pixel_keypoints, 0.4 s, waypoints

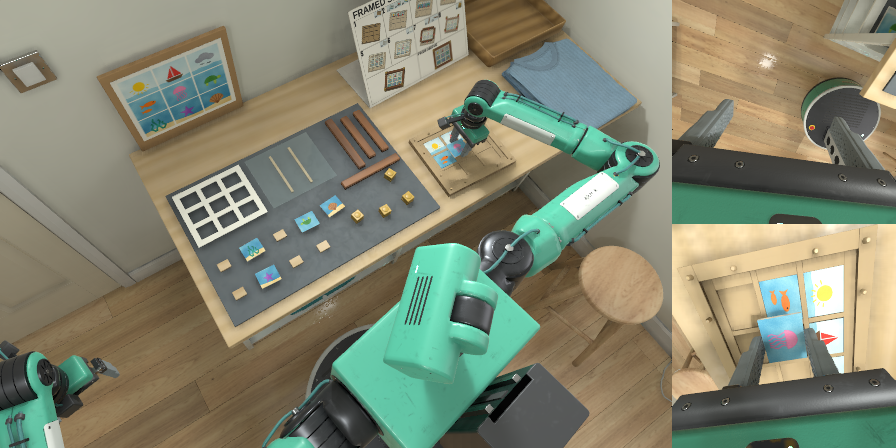R 362 -230 1357, -4 42 91, -48 -80 35, 46. L -466 315 854, -3 42 91, 74 -60 30, 110. Base. Camera 1188, 3 -42 -91

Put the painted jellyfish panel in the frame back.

R639346528632392528621372525 L215743500 B500500500
